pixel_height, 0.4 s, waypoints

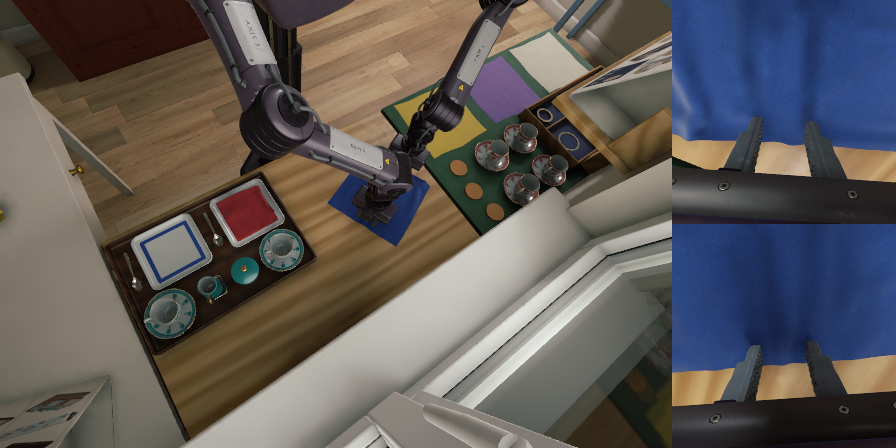R 192 862 349, 0 100 1, 84 0 -54, 41. L 301 862 520, 0 100 0, -84 0 54, 39. Base. Camera 886, 11 93 35, 99 -12 0

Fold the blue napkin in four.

R365218013500500500500 L397170013 B500500500
